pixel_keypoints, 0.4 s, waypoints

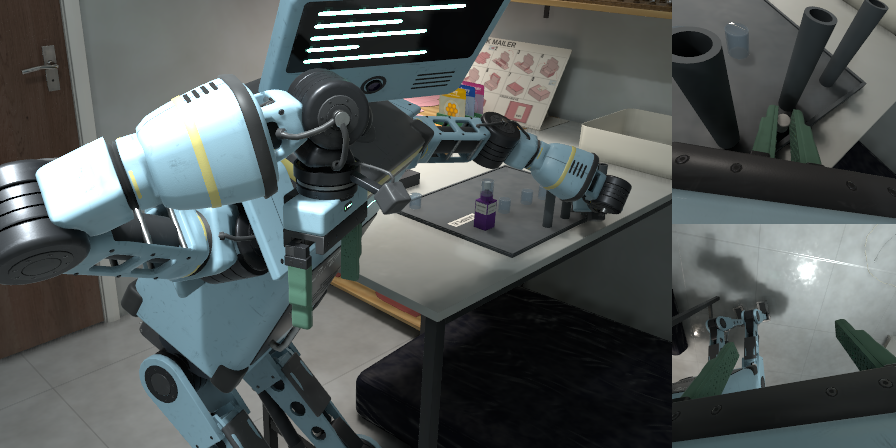R -9 75 831, 0 92 40, -43 36 -83, 110. L 629 -41 1890, 4 12 99, 100 2 -5, 15. Base. Camera 736, 0 -92 -40

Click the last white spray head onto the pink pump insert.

L763428487754441487743441487
